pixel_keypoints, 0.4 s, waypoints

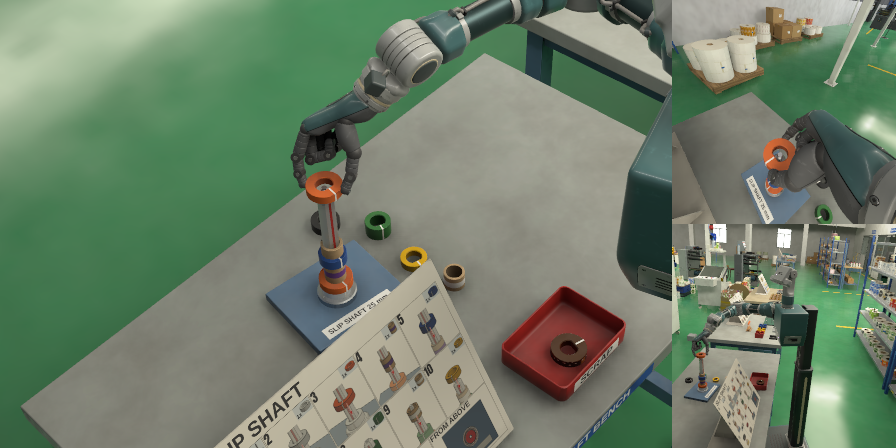R -17 -60 1607, -7 95 32, -95 -15 26, 31, tips 15 15 125, 15 77 126, 7 45 63, -10 43 56, -22 42 51. Base. Camera 1396, -8 -68 -73

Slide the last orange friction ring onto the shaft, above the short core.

R497354523502476524478469522t502519497i502482497m500500500r500500500l501500500 B500500500
